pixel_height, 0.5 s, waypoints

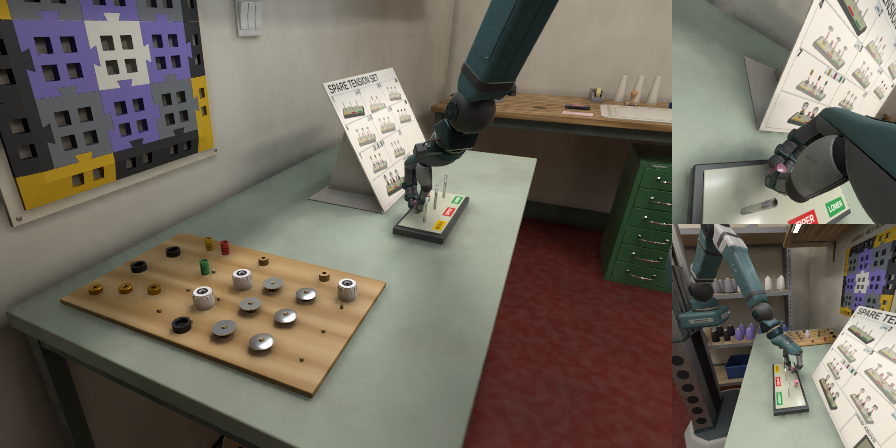R 167 331 817, 0 100 1, -34 -1 94, 4, tips 16 35 124, 23 54 125, 6 54 124. Base. Camera 375, 0 42 91, 100 0 0

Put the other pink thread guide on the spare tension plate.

R416204041499500500496t501510498i500498499m499497500 B500500500
